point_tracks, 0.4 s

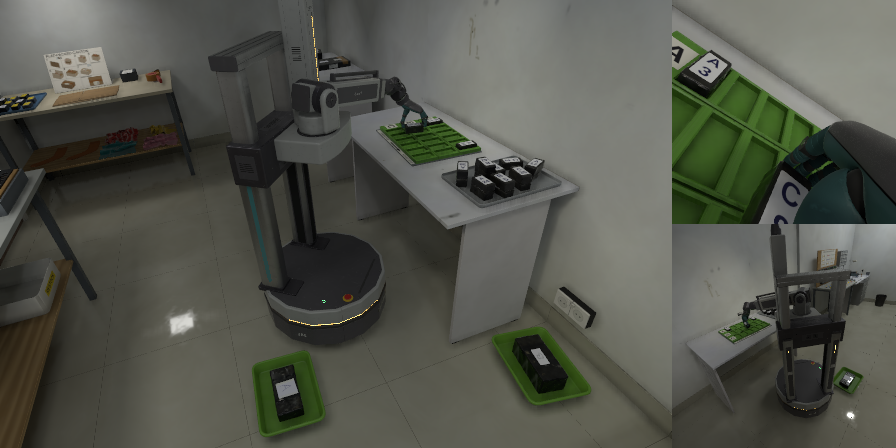R 381 -488 2002, 7 82 57, 99 -10 2, 87, tips 15 -4 122, 21 98 120, 4 98 123, -13 98 119, -28 94 102. Base. Camera 1587, -8 -82 -57
0: (413.7, 99.2, 1.934)
1: (402.0, 124.5, 2.001)
2: (423.5, 122.4, 2.003)
3: (0.015, -0.004, 0.122)
4: (0.021, 0.098, 0.120)
5: (0.004, 0.098, 0.123)
6: (-0.013, 0.098, 0.119)
7: (-0.028, 0.094, 0.102)
base: (0.000, 0.000, 0.000)

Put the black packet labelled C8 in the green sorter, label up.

0: (400.1, 99.6, 1.993)
1: (391.0, 124.6, 2.053)
2: (408.0, 121.7, 2.070)
3: (0.014, 0.008, 0.123)
4: (0.022, 0.093, 0.121)
5: (0.004, 0.095, 0.123)
6: (-0.012, 0.095, 0.120)
7: (-0.028, 0.095, 0.102)
